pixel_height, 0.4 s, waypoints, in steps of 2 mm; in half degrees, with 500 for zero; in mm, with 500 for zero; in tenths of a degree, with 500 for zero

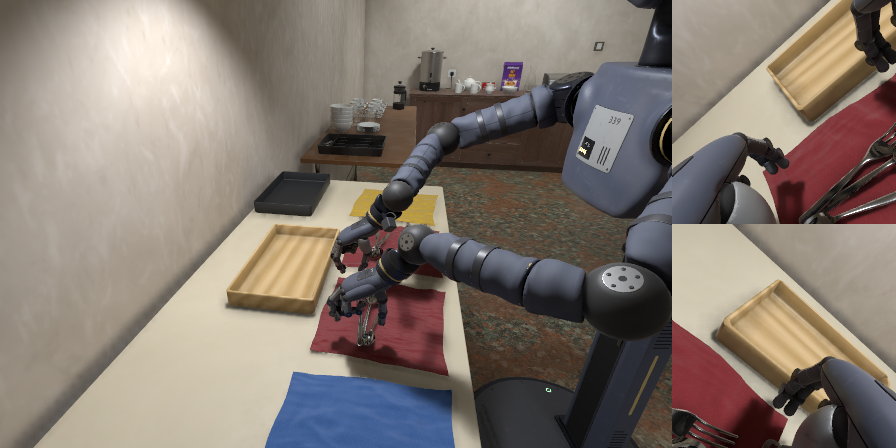R 38 547 860, 0 100 0, -99 0 12, 30, tips 15 24 124, 23 69 125, 7 70 125, -10 41 66, -21 39 59. L 47 543 663, 0 100 0, 97 0 -23, 76, tips 15 -1 125, 24 -91 125, 6 -93 125, -10 -40 66, -22 -39 59. Base. Camera 1409, 0 44 90, 100 1 0

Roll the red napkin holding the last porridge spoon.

R349267429500501500501t500499500i500500500m500500500r500500500l500500500 L348318431500499501466t500482500i500519500m500520500r500500500l500500500 B500500501
